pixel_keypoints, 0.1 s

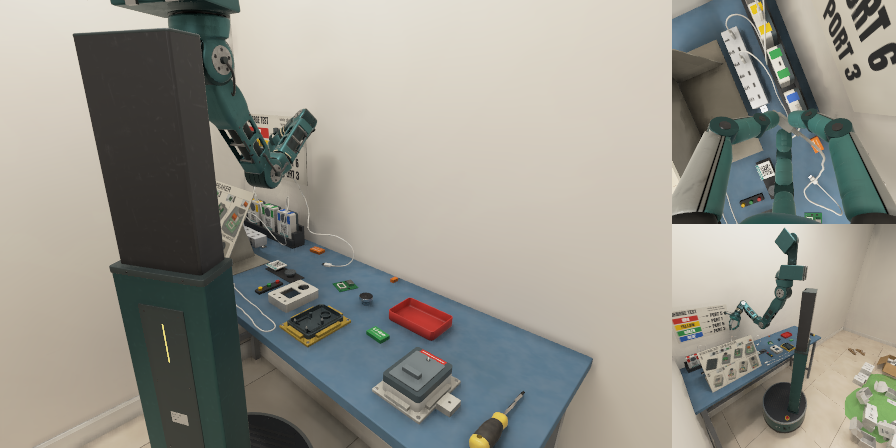R -213 -194 1418, -18 72 67, 97 26 -2, 13, tips 0 -15 151, 12 7 152, -13 7 152. Base. Camera 1404, 0 -94 -33

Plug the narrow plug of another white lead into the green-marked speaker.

R437386529436427526442427527t500500500i497498498m503497499 B500500500
